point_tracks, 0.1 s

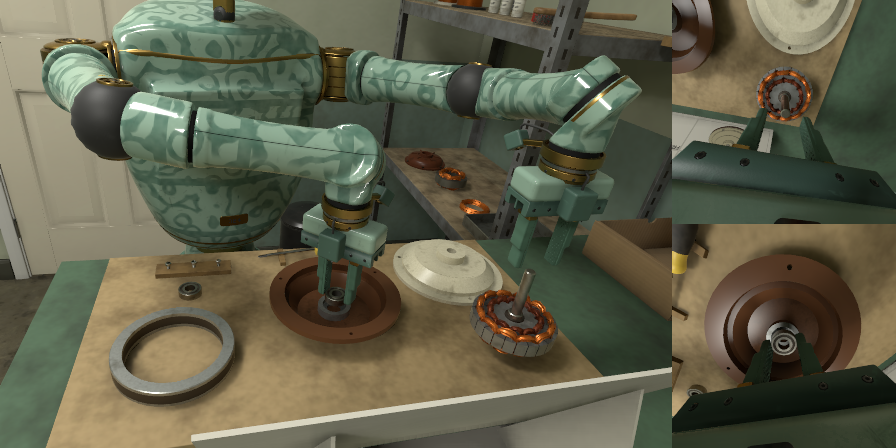R 2 98 677, -9 87 48, 87 30 -39, 33. L 267 42 605, -8 87 49, 97 -4 23, 46. Base. Camera 471, 9 -87 -48
0: (344.4, 218.4, 0.620)
1: (321.1, 282.3, 0.688)
2: (352.0, 295.0, 0.667)
10: (564.2, 171.9, 0.545)
11: (555.7, 253.2, 0.612)
12: (512.6, 255.9, 0.597)
base: (0.000, 0.000, 0.000)

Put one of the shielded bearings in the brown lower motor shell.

0: (343.8, 219.3, 0.621)
1: (329.8, 286.8, 0.682)
2: (341.6, 291.7, 0.674)
10: (564.1, 171.9, 0.545)
11: (555.7, 253.2, 0.612)
12: (512.5, 255.9, 0.597)
